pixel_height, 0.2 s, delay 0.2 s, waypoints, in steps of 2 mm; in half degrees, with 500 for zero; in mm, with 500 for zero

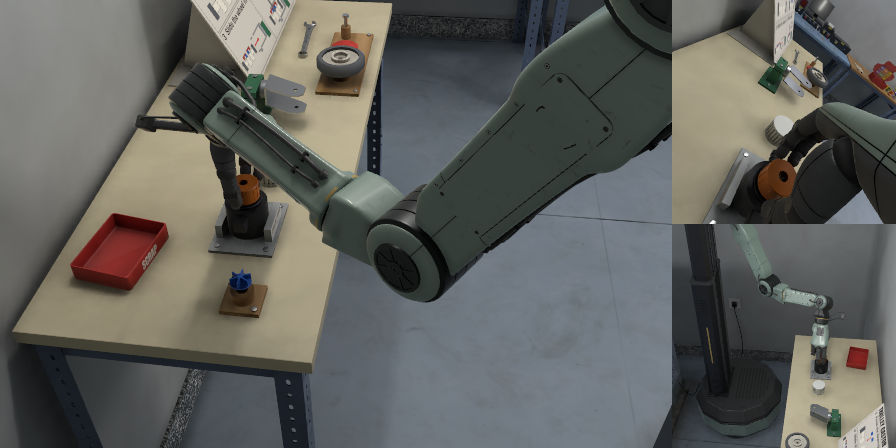R -165 722 926, -1 100 0, 26 0 97, 54, tips 19 19 149, 31 92 150, 9 93 150, -13 49 79. Camera 1657, -2 66 75, 100 3 0

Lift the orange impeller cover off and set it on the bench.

R243183467500570499501t500500500r500500500
